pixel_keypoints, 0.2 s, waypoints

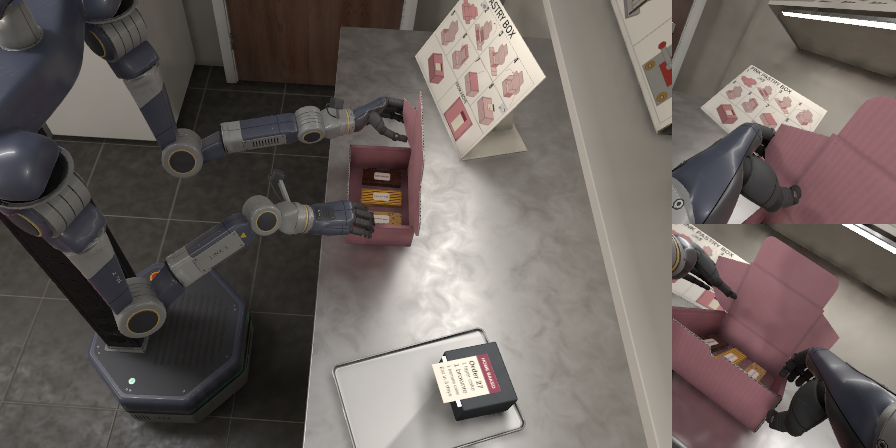R 39 2 1263, 43 34 84, 89 -32 -33, 51, tips 15 14 125, 21 79 126, 3 80 125, -13 79 122, -28 82 110. L 172 -233 1337, 88 48 3, -45 84 -32, 51, tips 15 -15 124, 21 -82 125, 4 -80 125, -12 -80 121, -28 -82 109. Base. Camera 1130, 2 -55 -83

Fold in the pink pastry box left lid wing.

R495475509503510508528498511t500501500i500500500m501495501r500499500l500499500 L518323487556376497566345496t500500500i500507500m500501500l500501500 B500500500
